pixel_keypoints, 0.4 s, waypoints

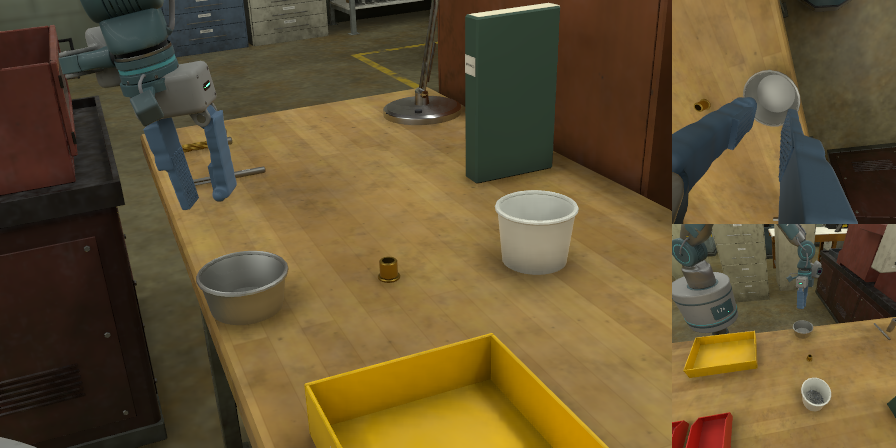R -168 -34 886, 22 87 44, -95 10 28, 31. Camera 491, -7 -90 -42

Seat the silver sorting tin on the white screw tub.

R313376551365505550328511548
